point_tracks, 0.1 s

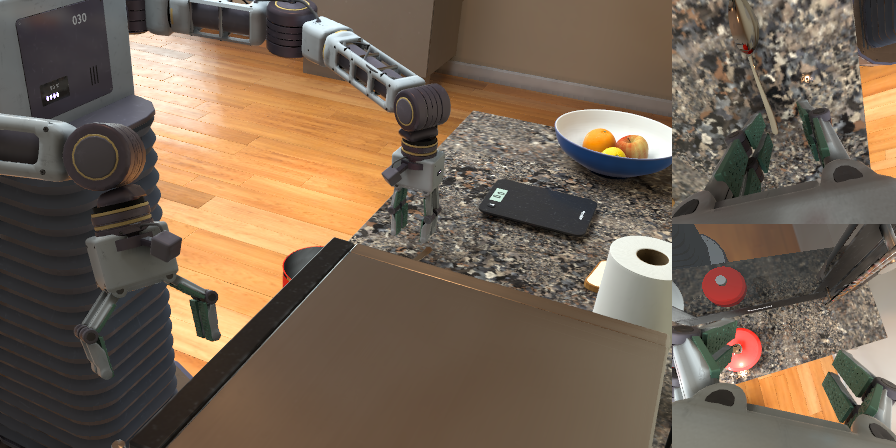R -201 149 842, 22 97 12, -84 25 -48, 112. L 145 2 1384, -1 87 50, -88 -25 41, 45. Camera 753, 4 -86 -50
0: (130.5, 252.5, 0.828)
1: (211.0, 335.6, 0.874)
2: (99.6, 375.0, 0.811)
10: (416.9, 165.3, 1.325)
11: (396.9, 219.6, 1.398)
12: (428.9, 228.2, 1.371)

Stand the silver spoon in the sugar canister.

0: (131.2, 253.1, 0.828)
1: (211.5, 336.2, 0.875)
2: (100.2, 375.6, 0.811)
10: (429.3, 164.1, 1.327)
11: (409.6, 218.6, 1.400)
12: (441.6, 226.9, 1.373)
